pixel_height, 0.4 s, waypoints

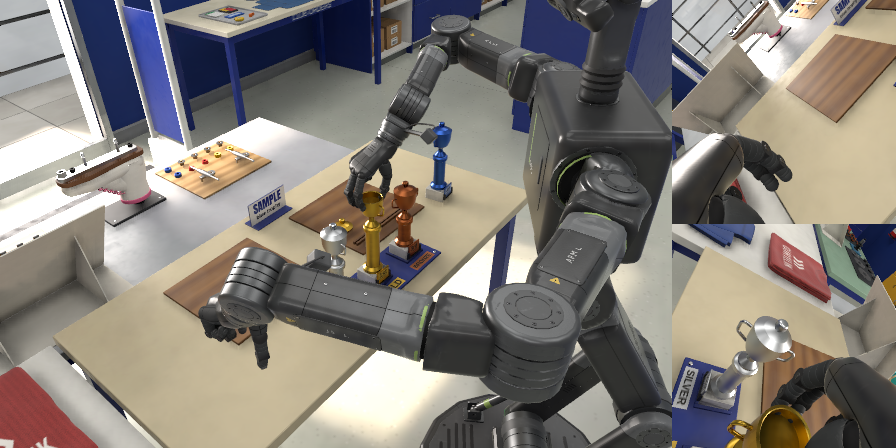R 40 690 1067, -1 100 0, -88 -1 -47, 45, tips 8 17 124, 26 75 125, 7 78 125, -10 43 56, -22 42 51. L -167 630 593, 0 100 -1, 58 0 -82, 65, tips 15 -7 124, 24 -87 126, 6 -87 125, -10 -40 66, -21 -39 60. Base. Camera 926, -3 58 82, 100 6 0

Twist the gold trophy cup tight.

R371199236500496500485t519537488i496481495m499481495r500500500l500500500 L247343296500500500501t500500500i500499500m500500500r500500499l501500499 B500500500
